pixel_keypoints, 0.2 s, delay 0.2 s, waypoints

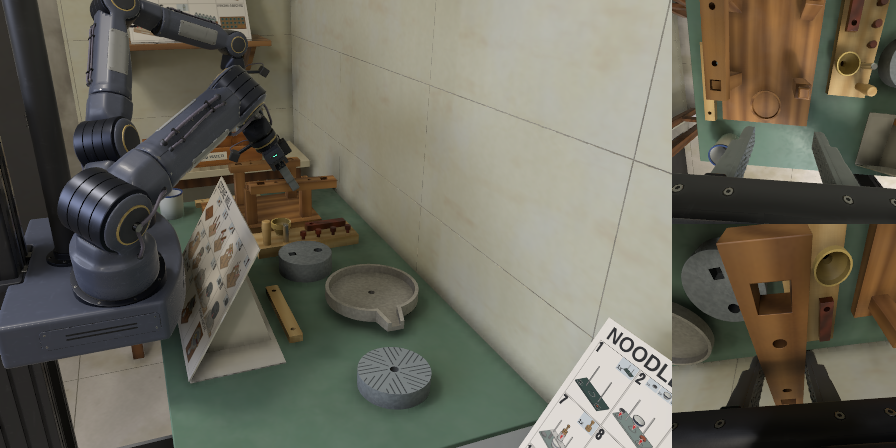R -116 -110 1504, 48 74 47, -26 -39 88, 39. L -283 -285 1626, -1 91 41, 34 39 -85, 59. Base. Camera 726, 1 -91 -41

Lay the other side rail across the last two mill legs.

R431380504458438510453429503 L398287500404356499398346500 B500500500
